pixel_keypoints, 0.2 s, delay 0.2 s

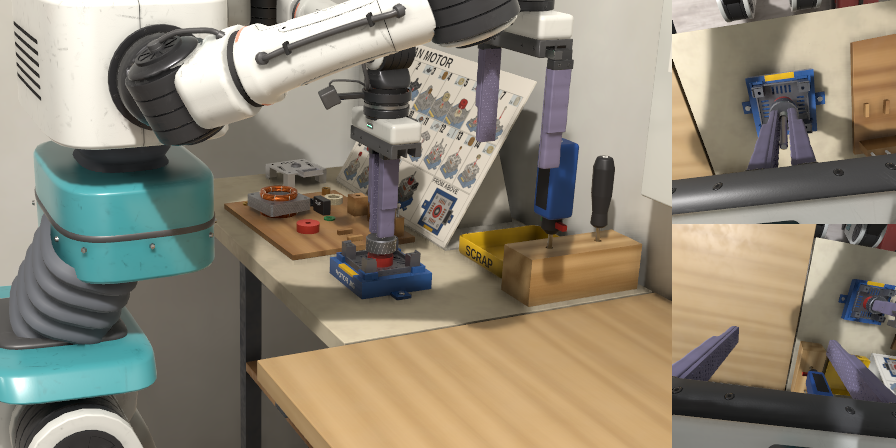R 223 -99 1326, -2 95 31, -42 -29 86, 128. L 66 4 1557, -2 95 32, -42 -30 86, 13. Base. Camera 575, 2 -95 -31

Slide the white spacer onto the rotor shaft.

R685235500 L547384500537496504552511496 B500500500
